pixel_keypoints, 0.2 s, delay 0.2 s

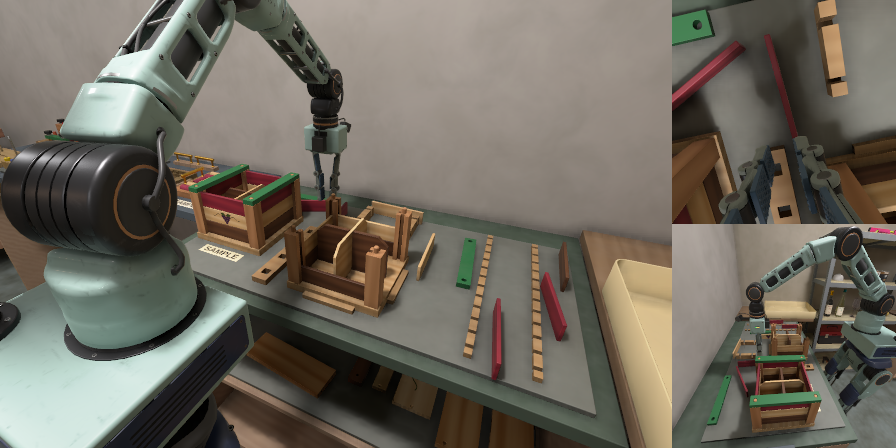R -25 -85 936, 1 89 46, 92 18 -35, 23. Base. Camera 496, -1 -88 -48

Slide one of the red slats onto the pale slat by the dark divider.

R499405545492463543506467544 B500500500
